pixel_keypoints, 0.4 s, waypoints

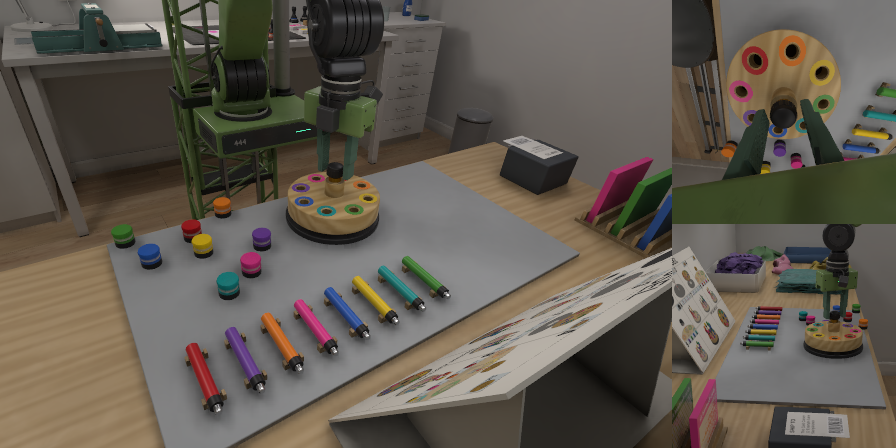R -1 -92 723, -6 82 56, 84 34 -41, 42. Base. Camera 442, 6 -82 -57

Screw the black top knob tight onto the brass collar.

R503325500481422478515423523
